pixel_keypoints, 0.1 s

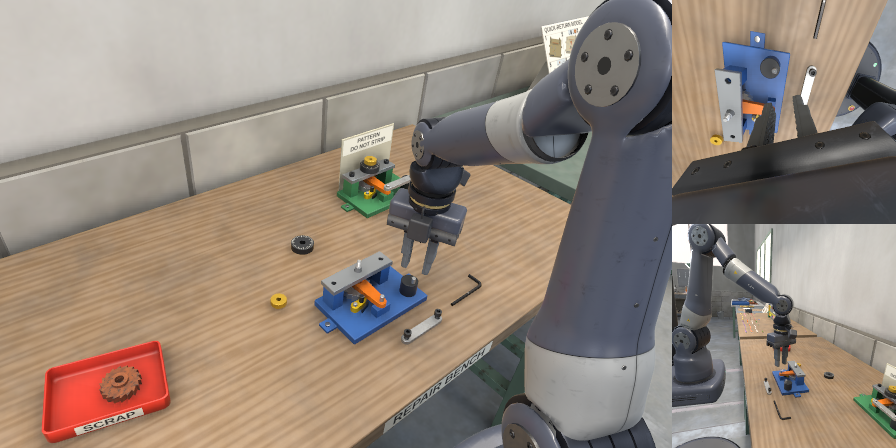R 136 65 805, -6 80 60, 90 30 -32, 25. Base. Camera 641, 5 -80 -59

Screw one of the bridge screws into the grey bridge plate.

R614490496587571493615581500 B500500500
